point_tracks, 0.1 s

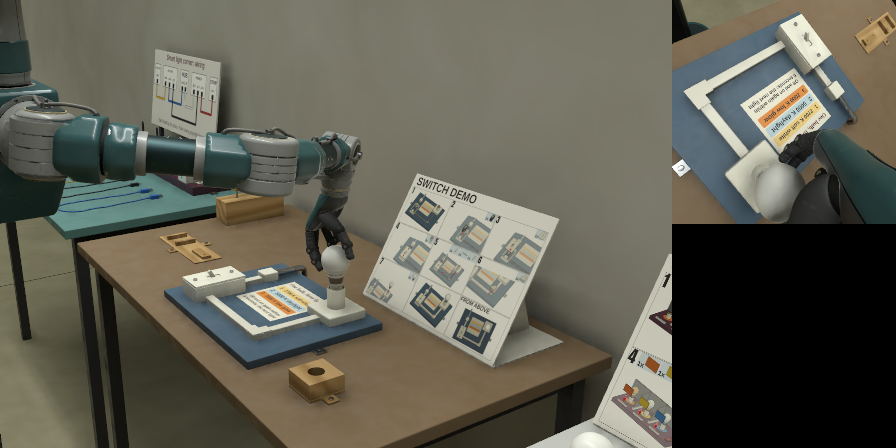R -2 71 1613, 36 93 -4, -65 28 71, 69, tips 15 5 124, 24 89 125, 7 89 125, -10 40 66, -21 39 60. Base. Camera 688, -1 -95 -31
0: (313.2, 202.9, 1.618)
1: (348.5, 252.2, 1.582)
2: (320.1, 262.9, 1.645)
3: (0.015, 0.005, 0.124)
4: (0.024, 0.089, 0.125)
5: (0.007, 0.089, 0.125)
6: (-0.010, 0.040, 0.066)
7: (-0.021, 0.039, 0.060)
base: (0.000, 0.000, 0.000)

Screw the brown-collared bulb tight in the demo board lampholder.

0: (306.9, 205.6, 1.596)
1: (352.2, 249.8, 1.596)
2: (315.5, 265.3, 1.630)
